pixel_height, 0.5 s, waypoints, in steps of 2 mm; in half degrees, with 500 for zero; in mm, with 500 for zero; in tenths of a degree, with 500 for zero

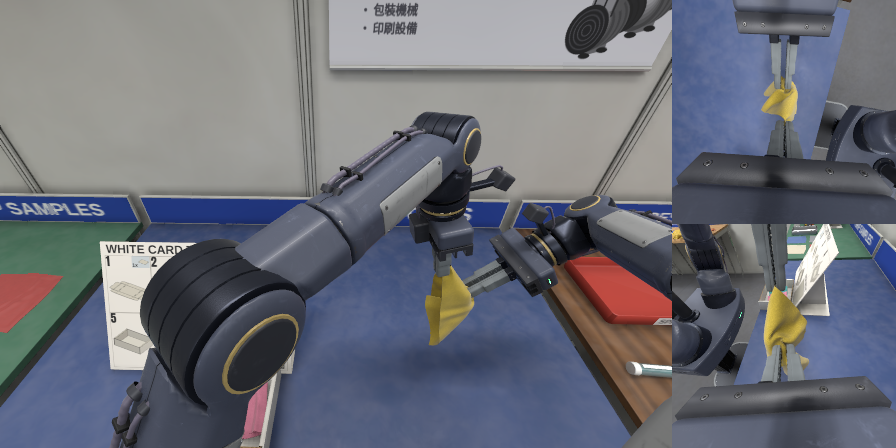R 247 438 385, -81 57 -12, -15 0 99, 8. L 175 373 372, 20 98 1, 9 -1 -100, 1. Base. Camera 1511, 0 61 80, 100 0 0

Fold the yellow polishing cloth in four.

R459291541499505509497 L433264579501504497499 B500500500
